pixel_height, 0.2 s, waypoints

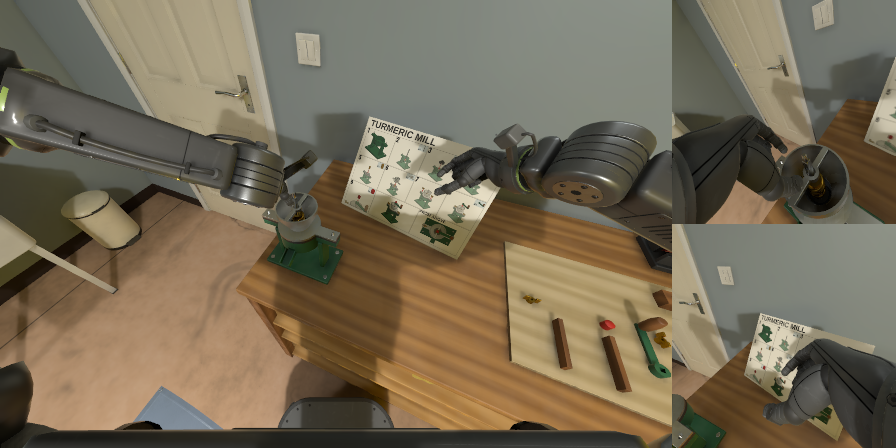R 197 277 346, -60 77 22, 34 0 94, 27, tips 12 12 105, 12 67 105, 6 37 62, -8 33 55, -18 33 50. L -111 338 372, 25 93 28, 61 7 -79, 21, tips 13 -16 104, 13 -63 106, 6 -37 56, -8 -35 49, -18 -34 44. Base. Head 0 49. Camera 599, 0 76 66, 100 0 0

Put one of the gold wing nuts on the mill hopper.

R440180322500500500501t500499500i500500500m500500500r500500500l500500500 L232182317509532467502t499501501i500499500m499500505r500502506l501502504 B500500500 E500500
